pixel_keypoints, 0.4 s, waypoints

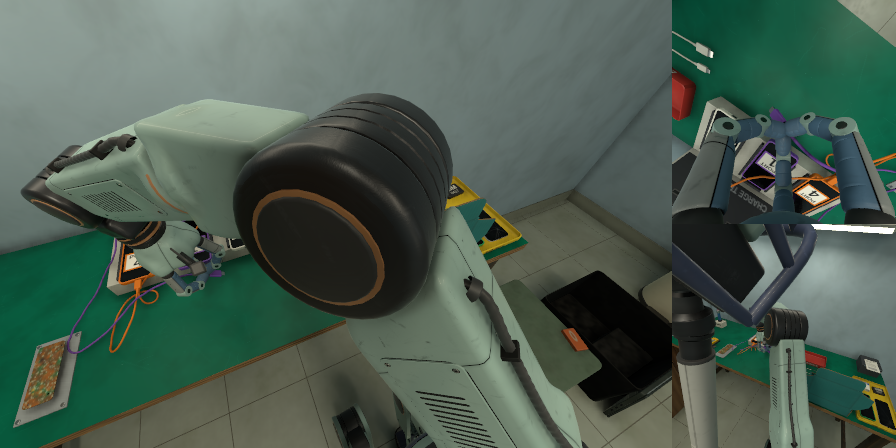R -247 94 525, 20 54 81, -88 47 -10, 0, tips 0 -5 132, 7 4 133, -8 4 133. Base. Camera 558, 0 -67 -74

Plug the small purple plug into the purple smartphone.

R331552501372571528363587516t500512491i481489483m518491484 B500500500
